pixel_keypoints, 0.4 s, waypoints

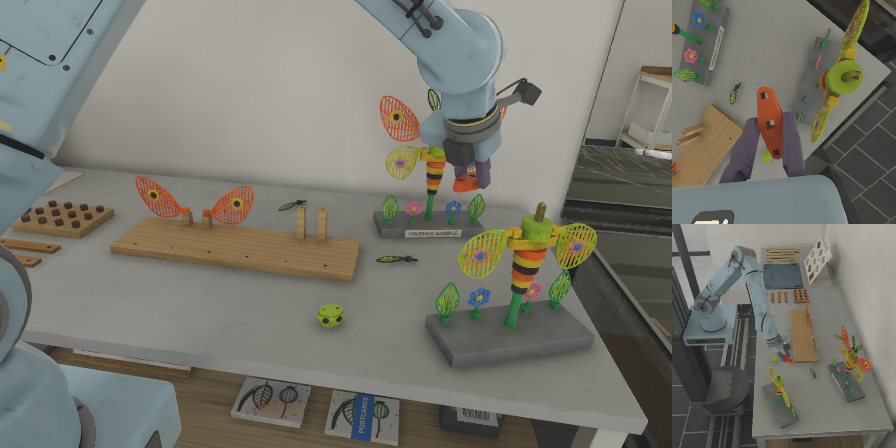R 204 -65 614, 33 64 69, 64 38 -66, 27. Base. Camera 464, 4 -89 -45

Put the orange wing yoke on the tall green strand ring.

R688317452696427431719446419 B500500500
